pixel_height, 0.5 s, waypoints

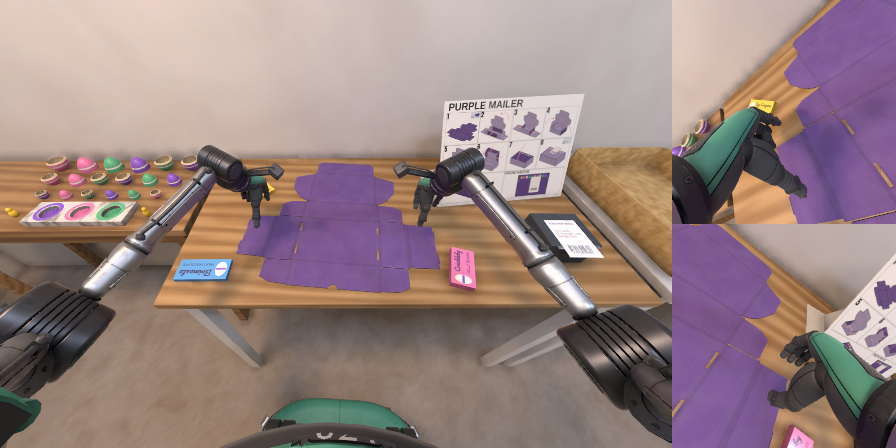R 223 478 460, -3 99 -12, 16 12 98, 55, tips 15 12 124, 21 82 125, 4 82 126, -12 83 122, -27 82 111. L -207 484 481, 0 99 -12, -3 -12 -99, 72, tips 15 12 123, 16 -106 124, 6 -43 74, -10 -40 66, -21 -39 60. Base. Head 3 43. Camera 549, 0 75 66, 100 0 0

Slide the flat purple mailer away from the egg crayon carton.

R414225020500500500501t500499500i500500500m500500500r500500500l499503498 L266222014500500500501t500500500i500500500m500500500r500500500l500500500 B500500500
